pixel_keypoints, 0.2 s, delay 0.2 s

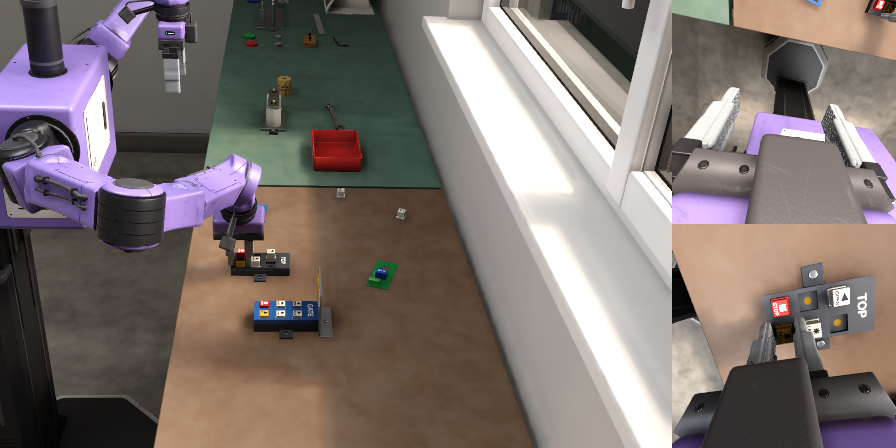R -189 64 1655, -6 69 72, 100 1 7, 24. L -325 -296 1697, -5 86 50, 6 50 -86, 94. Base. Camera 931, 5 -86 -50

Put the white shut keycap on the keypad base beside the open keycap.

R402474495391538496417538496 L337194500 B500500500
